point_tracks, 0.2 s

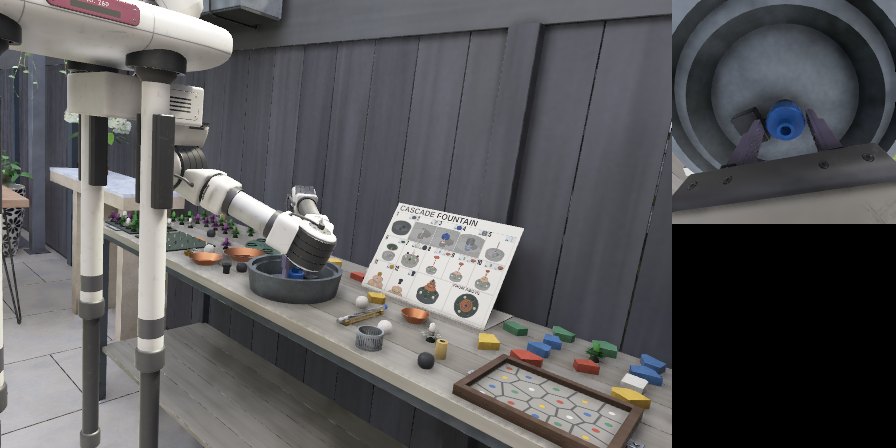R -119 142 1396, -11 98 18, -80 2 -60, 60. Base. Camera 446, 11 -98 -17
0: (298.6, 231.6, 1.375)
1: (305.9, 270.1, 1.420)
2: (283.0, 272.3, 1.372)
base: (0.000, 0.000, 0.000)

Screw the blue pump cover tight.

0: (298.3, 231.5, 1.374)
1: (301.0, 268.2, 1.431)
2: (287.6, 274.0, 1.360)
